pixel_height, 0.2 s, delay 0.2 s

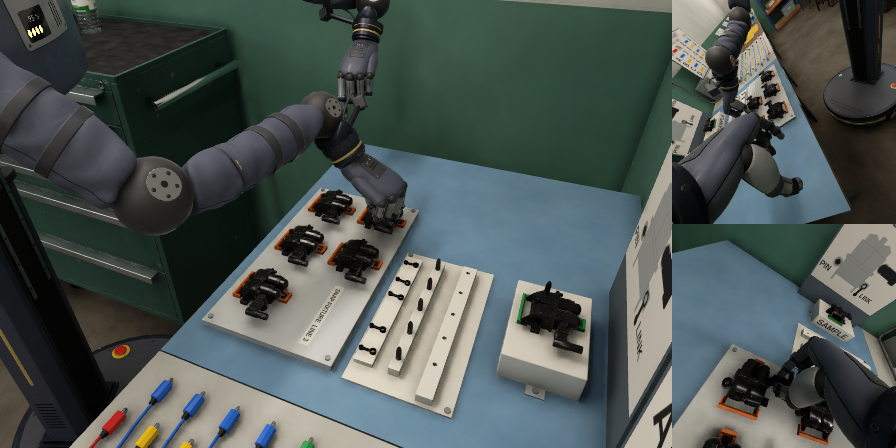R 78 516 731, 5 99 12, 87 1 -49, 2, tips 15 34 124, 16 56 126, 7 45 63, -10 43 56, -22 41 51. L 25 431 1037, 0 100 0, 34 0 94, 45, tips 15 -6 124, 15 -88 126, 6 -44 74, -10 -40 66, -22 -39 60. Base. Camera 552, -1 59 81, 100 2 0

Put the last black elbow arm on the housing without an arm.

R383221027500500500498t501512496i502488496m500500500r500500500l501499501 L350106121500500500501t500500500i500500500m500500499r500500500l500500500 B500500500
